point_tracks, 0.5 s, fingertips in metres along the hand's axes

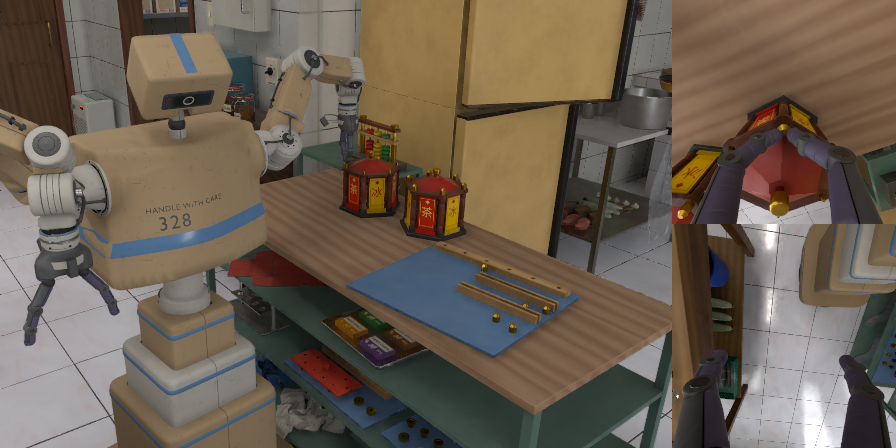R -455 170 1147, -1 92 38, 74 -25 63, 126, tips 0 -74 146, 0 74 147. L 34 -211 2128, -1 92 38, -28 -37 89, 5, tips 0 12 146, 0 -10 146. Base. Camera 790, 1 -92 -38
0: (62.6, 258.5, 1.101)
1: (29.4, 336.1, 1.101)
2: (112.5, 307.1, 1.193)
3 thumb: (0.000, -0.074, 0.146)
4 index: (0.000, 0.074, 0.147)
10: (346.1, 120.7, 2.082)
11: (344.4, 156.4, 2.139)
12: (346.6, 158.5, 2.117)
13 thumb: (0.000, 0.012, 0.146)
14 index: (0.000, -0.010, 0.146)
base: (0.000, 0.000, 0.000)

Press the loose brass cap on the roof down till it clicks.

0: (62.5, 258.7, 1.101)
1: (29.2, 336.3, 1.101)
2: (112.3, 307.3, 1.193)
10: (346.1, 124.7, 2.087)
11: (343.5, 159.4, 2.151)
12: (347.3, 163.1, 2.114)
13 thumb: (0.000, 0.019, 0.146)
14 index: (0.000, -0.019, 0.147)
